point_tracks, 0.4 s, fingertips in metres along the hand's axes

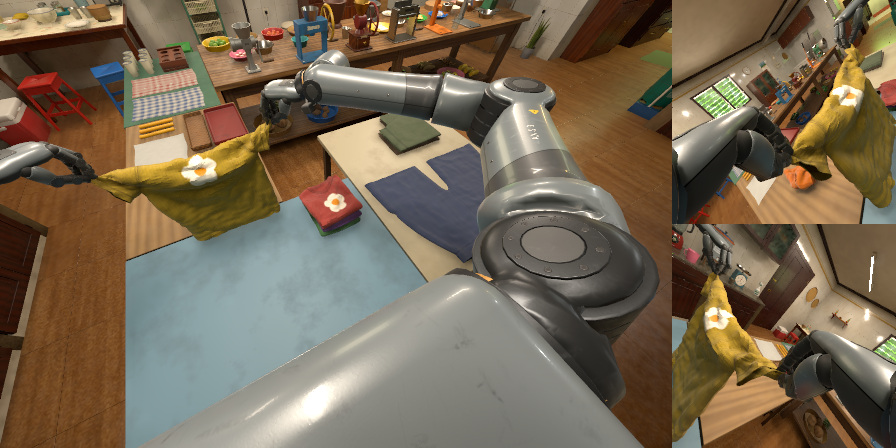R -176 -291 634, -35 40 85, -87 -47 -14, 0, tips 16 50 119, 25 59 125, 6 53 123, -13 51 121. L -584 -109 522, 10 22 97, -23 95 -19, 0, tips 16 -45 121, 24 -54 124, 6 -57 124, -13 -51 121. Base. Camera 747, 0 -55 -83
0: (278.9, 80.3, 0.533)
1: (276.2, 122.0, 0.636)
2: (269.8, 118.2, 0.633)
3 thumb: (0.016, 0.050, 0.119)
4 index: (0.025, 0.059, 0.125)
5 middle: (0.006, 0.053, 0.123)
6 ring: (-0.013, 0.051, 0.121)
10: (5.3, 148.4, 0.405)
11: (82.3, 180.3, 0.520)
12: (86.1, 172.4, 0.524)
13 thumb: (0.016, -0.045, 0.121)
14 index: (0.024, -0.054, 0.124)
15 middle: (0.006, -0.057, 0.124)
16 ring: (-0.013, -0.051, 0.121)
base: (0.000, 0.000, 0.000)

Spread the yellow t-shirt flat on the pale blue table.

0: (279.3, 80.0, 0.531)
1: (276.5, 121.9, 0.634)
2: (270.1, 118.1, 0.631)
3 thumb: (0.021, 0.069, 0.108)
4 index: (0.023, 0.040, 0.116)
5 middle: (0.006, 0.047, 0.120)
10: (4.2, 148.2, 0.404)
11: (81.6, 180.1, 0.518)
12: (85.4, 172.3, 0.522)
13 thumb: (0.021, -0.068, 0.109)
14 index: (0.023, -0.037, 0.116)
15 middle: (0.006, -0.048, 0.120)
